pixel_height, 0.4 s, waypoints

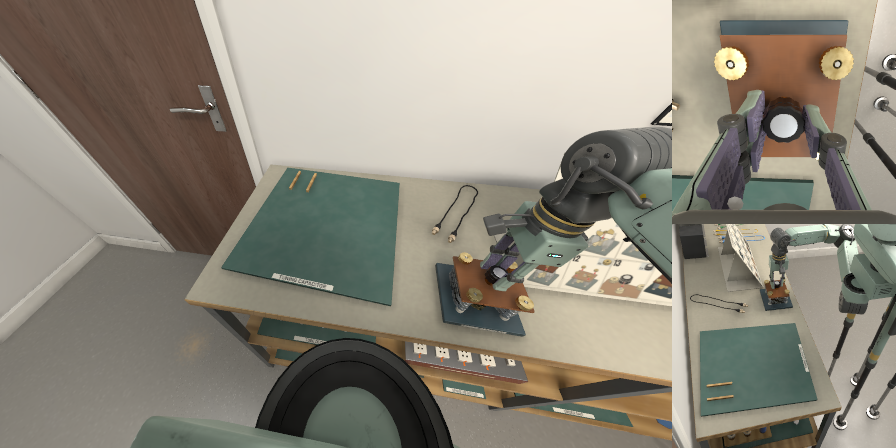R 316 383 221, 0 100 0, -19 0 -98, 33. Base. Camera 493, 0 74 67, 100 0 0

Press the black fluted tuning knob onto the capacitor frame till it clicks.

R498272112500499500513 B500500500
